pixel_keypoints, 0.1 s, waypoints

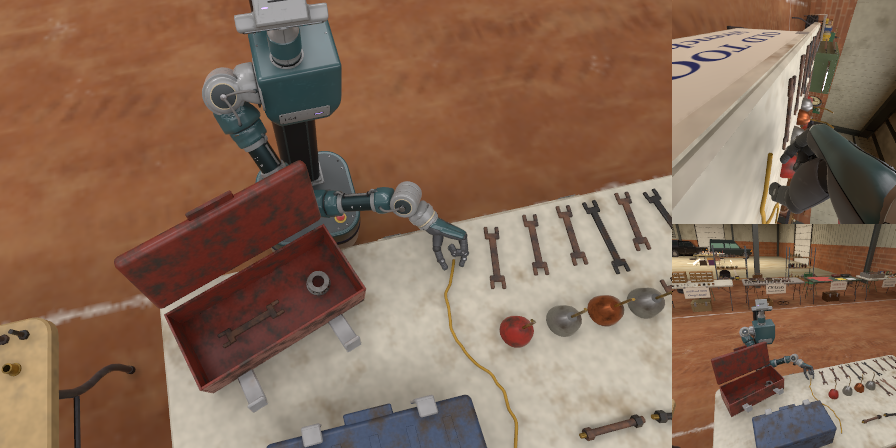R 310 104 1241, 16 96 21, 98 -18 5, 17, tips 15 25 124, 15 69 125, 6 44 74, -10 40 66, -21 39 60. Camera 1959, -1 -38 -92

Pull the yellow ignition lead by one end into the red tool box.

R609496512606562513622557513t500500500i500500500m500500500r500500499l500500499
